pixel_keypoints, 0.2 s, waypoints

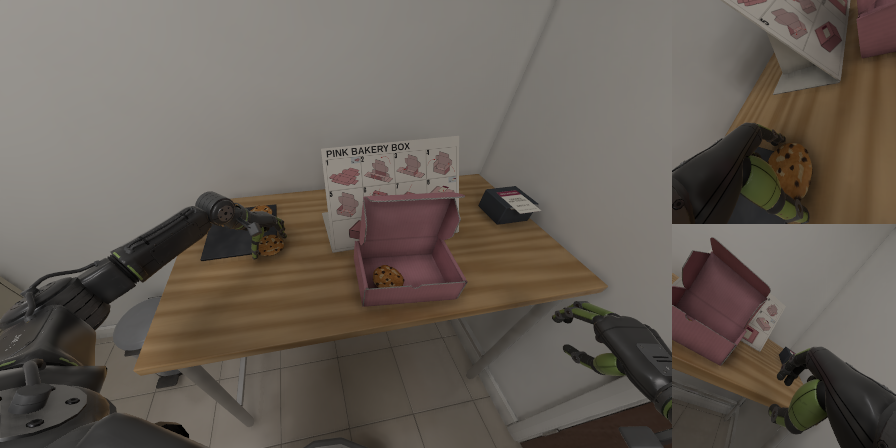R 414 196 445, 2 27 96, 3 -96 27, 35, tips 15 22 124, 24 72 125, 7 71 125, -10 40 67, -21 39 60. L -201 60 752, 0 75 66, -58 54 -61, 96, tips 15 9 124, 23 -102 126, 7 -105 125, -10 -40 63, -22 -40 56. Base. Head 17 42. Camera 1430, 0 -74 -67

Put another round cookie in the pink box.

R808683499733685501726641498t500500500i500500500m500500500r500500500l501500500 L426481501420543507446513496t500493501i500502500m500506501r500500503l500501503 B500500500
